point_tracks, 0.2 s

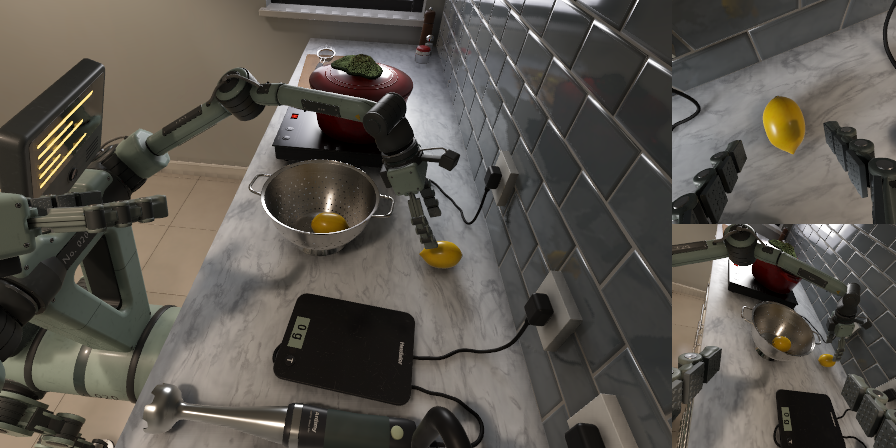R -239 -25 434, 51 -19 84, 86 8 -50, 116. L 188 3 732, 44 73 51, -27 66 -71, 82. Camera 599, 3 -73 -69
0: (-0.7, 220.9, 0.333)
1: (97.7, 198.7, 0.468)
2: (166.8, 204.6, 0.400)
10: (410.2, 175.6, 0.671)
11: (428.7, 242.5, 0.696)
12: (433.1, 208.2, 0.768)

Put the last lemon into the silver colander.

0: (-1.1, 220.6, 0.333)
1: (97.3, 198.4, 0.468)
2: (166.5, 204.3, 0.400)
10: (412.2, 177.4, 0.673)
11: (431.3, 243.9, 0.698)
12: (435.4, 209.4, 0.770)
